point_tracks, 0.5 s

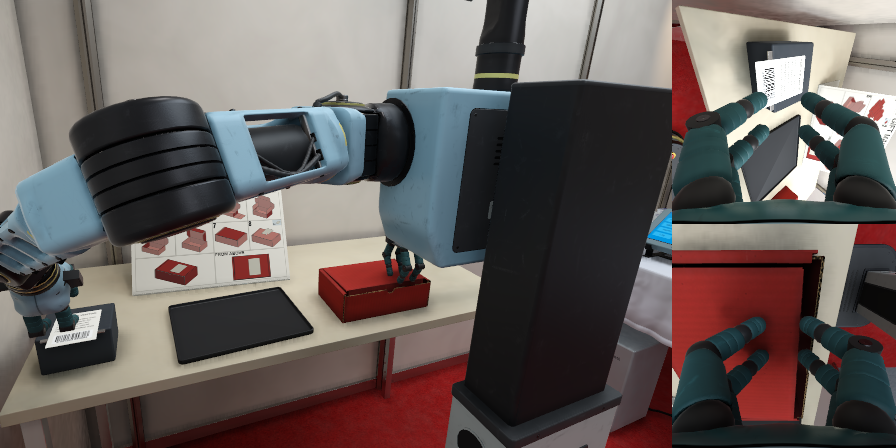R 168 129 994, -4 96 29, 41 28 -87, 30, tips 18 -24 130, 19 22 130, -19 22 130, -19 -24 130. L -452 135 631, -33 48 81, -28 -87 40, 30, tips 19 23 131, 19 -23 131, -19 -23 132, -19 23 131. Base. Camera 1273, 4 -96 -28
0: (404.8, 228.6, 0.960)
1: (395.2, 269.5, 1.015)
2: (406.0, 277.0, 0.972)
3: (0.018, -0.024, 0.130)
4: (0.019, 0.022, 0.130)
5: (-0.019, 0.022, 0.130)
6: (-0.019, -0.024, 0.130)
10: (36.5, 278.6, 0.534)
11: (58.2, 291.2, 0.641)
12: (57.8, 320.4, 0.621)
13: (0.019, 0.023, 0.131)
14: (0.019, -0.023, 0.131)
15: (-0.019, -0.023, 0.132)
16: (-0.019, 0.023, 0.131)
base: (0.000, 0.000, 0.000)

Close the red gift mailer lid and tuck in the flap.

0: (405.5, 226.2, 0.956)
1: (394.1, 266.2, 1.019)
2: (408.8, 276.2, 0.961)
3: (0.018, -0.031, 0.131)
4: (0.019, 0.032, 0.131)
5: (-0.019, 0.033, 0.131)
6: (-0.019, -0.036, 0.131)
10: (35.8, 278.2, 0.533)
11: (57.3, 291.1, 0.640)
12: (57.0, 320.0, 0.620)
13: (0.019, 0.022, 0.131)
15: (-0.019, -0.023, 0.131)
16: (-0.019, 0.022, 0.131)
